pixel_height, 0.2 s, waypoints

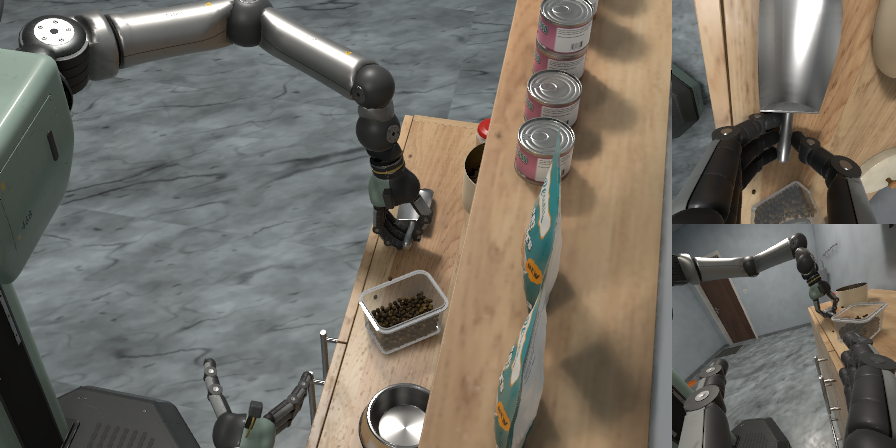R -168 1402 970, 12 7 99, 96 23 -14, 126, tips 0 -75 145, 23 74 147, 0 74 147, -23 74 147. L 81 1501 1353, 22 96 -18, 95 -25 -17, 10, tips 0 16 145, 23 -10 146, 0 -12 146, -23 -13 146. Camera 1531, -2 74 68, 100 3 0

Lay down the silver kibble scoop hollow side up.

R256378129500500500500 L406233030500500500490t500497499i500501499m500502499r500502499
